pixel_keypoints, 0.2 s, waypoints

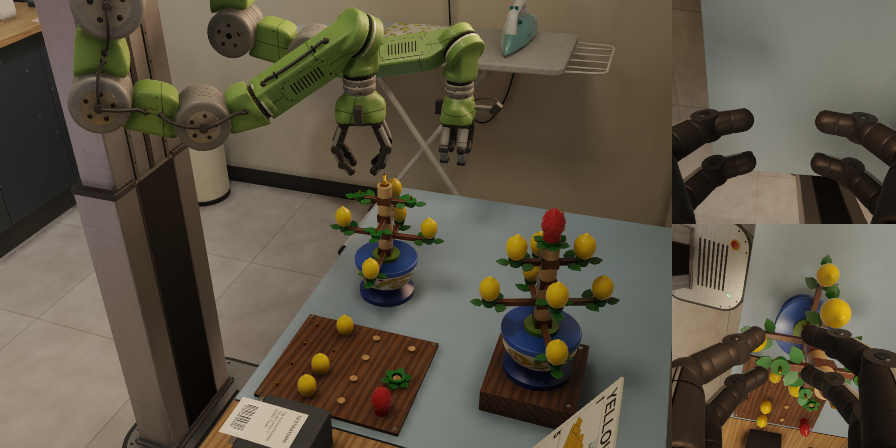R 52 -115 1402, 6 85 52, 99 1 -13, 27, tips 18 -22 147, 18 21 146, -18 22 146, -18 -22 146. L 266 -144 1607, 5 85 52, -31 51 -80, 42, tips 18 29 131, 18 -29 131, -18 -29 131, -18 29 131. Base. Camera 899, -5 -85 -52

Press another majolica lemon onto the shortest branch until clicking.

R477347480468434481495435480t500500500i500501500m500501500r500499500 L621325499616409501621393498t500499500i500500500m500499500r500500500 B500500500
